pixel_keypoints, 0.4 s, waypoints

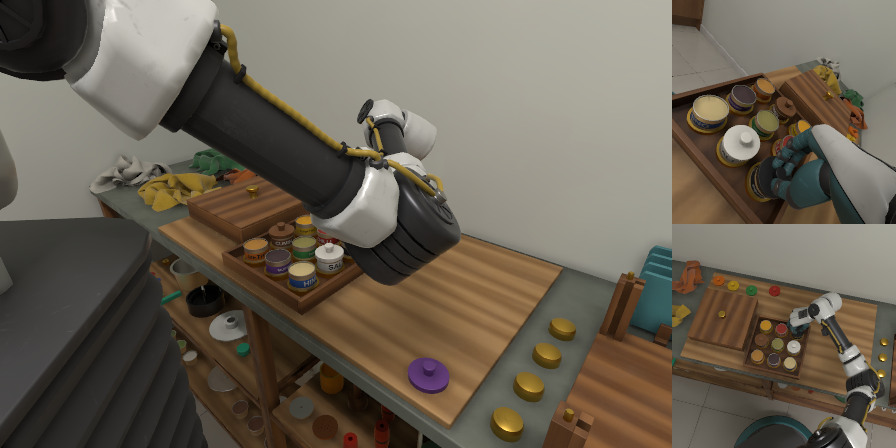R 37 9 789, 3 89 45, -88 -19 43, 10, tips 15 34 125, 25 59 126, 6 59 125, -10 43 56, -22 42 51. Base. Camera 456, -3 -89 -45

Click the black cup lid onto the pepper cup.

R516436508521518511512515505t503512497i498492497m500495498r500500500l501500500 B500500500
